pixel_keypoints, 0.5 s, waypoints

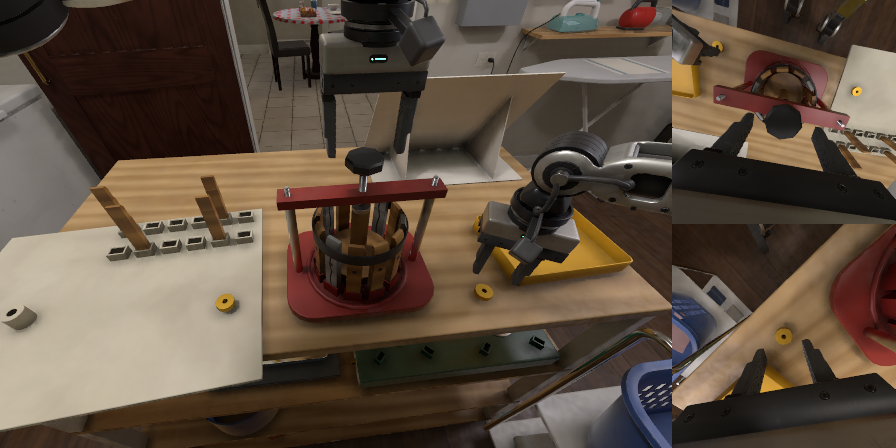R 271 79 475, 0 72 70, -93 -26 27, 50. L 39 -105 372, 0 72 70, -99 8 -9, 81. Base. Head 5 44. Camera 462, 0 -72 -70

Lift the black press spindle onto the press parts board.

R693491501682578500637559500 L534275584492417565561409566 E501500
